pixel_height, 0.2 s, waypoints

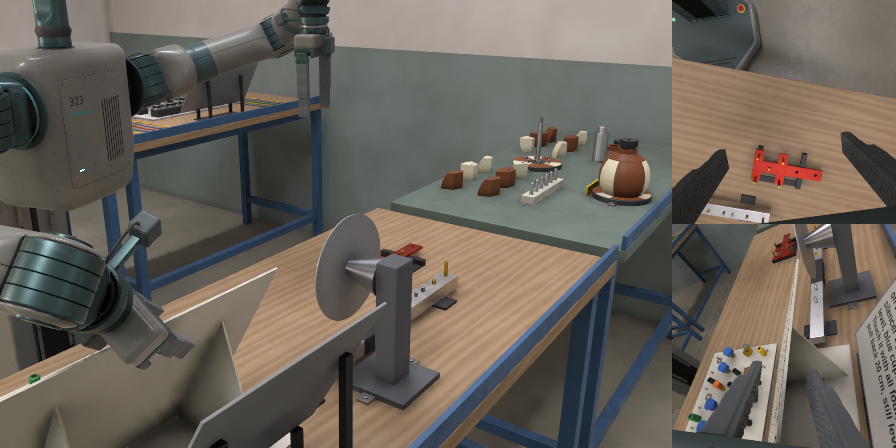R -210 404 750, 15 61 78, 69 50 -52, 50. L -51 278 1597, 0 100 0, 31 0 95, 128. Base. Camera 648, 0 33 94, 100 1 0

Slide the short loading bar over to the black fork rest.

R178304285499500500500 L314106369500500500500
